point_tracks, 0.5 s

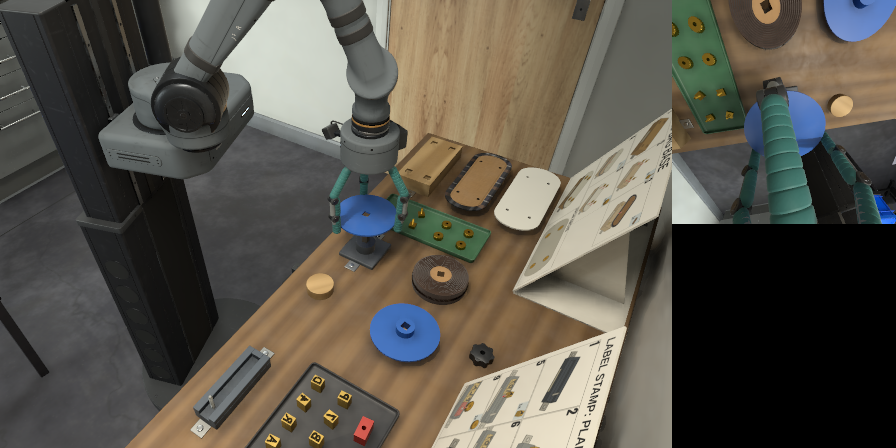R 58 -12 990, 0 74 67, 3 67 -74, 117. Base. Camera 746, -1 -74 -67
0: (367.4, 166.1, 0.910)
1: (362.5, 194.7, 1.041)
2: (367.9, 241.4, 0.939)
base: (0.000, 0.000, 0.000)

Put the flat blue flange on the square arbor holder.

0: (367.6, 177.7, 0.927)
1: (362.9, 205.9, 1.054)
2: (367.9, 249.4, 0.960)
